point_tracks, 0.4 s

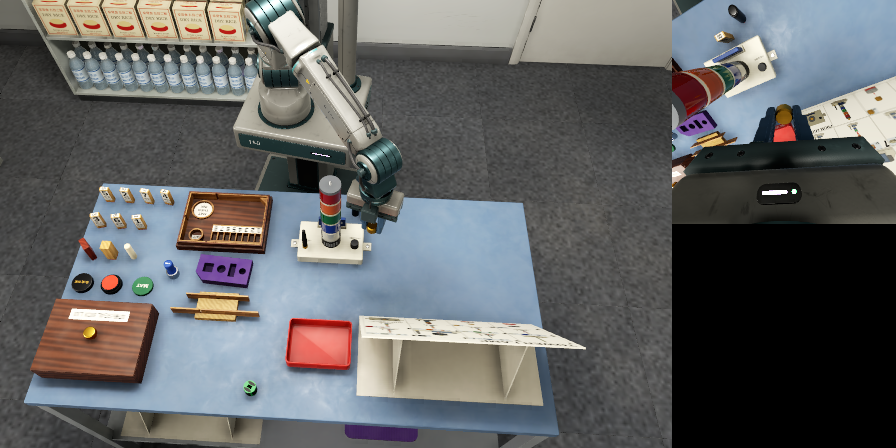R 81 3 1190, 0 54 84, 94 29 -19, 24. Base. Camera 1234, 0 -54 -84
0: (374.7, 192.7, 1.089)
1: (362.2, 221.4, 1.194)
2: (380.9, 227.3, 1.185)
base: (0.000, 0.000, 0.000)

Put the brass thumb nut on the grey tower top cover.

0: (351.5, 154.3, 1.049)
1: (345.4, 190.3, 1.150)
2: (355.1, 190.2, 1.150)
